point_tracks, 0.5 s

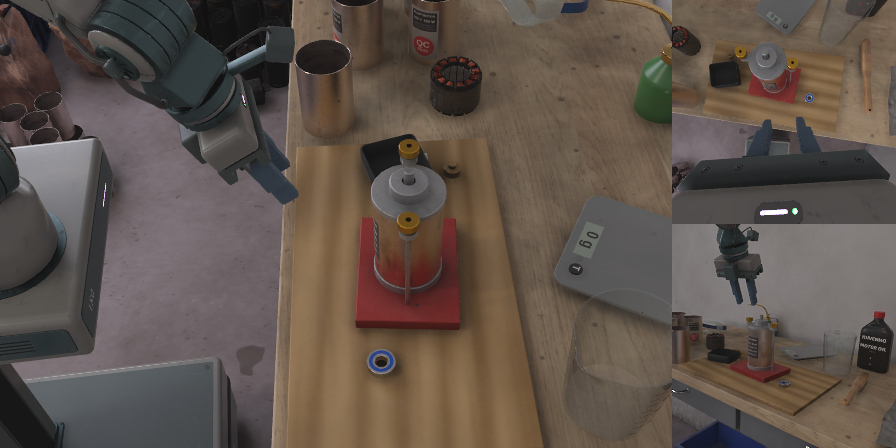R -57 -49 823, 46 51 73, 24 72 -65, 34. Camera 868, -6 -64 -76
0: (212.6, 103.8, 0.736)
1: (274.4, 157.8, 0.841)
2: (284.5, 193.9, 0.806)

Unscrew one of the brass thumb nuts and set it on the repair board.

0: (347.1, 51.6, 0.805)
1: (359.2, 119.3, 0.914)
2: (370.2, 151.7, 0.880)
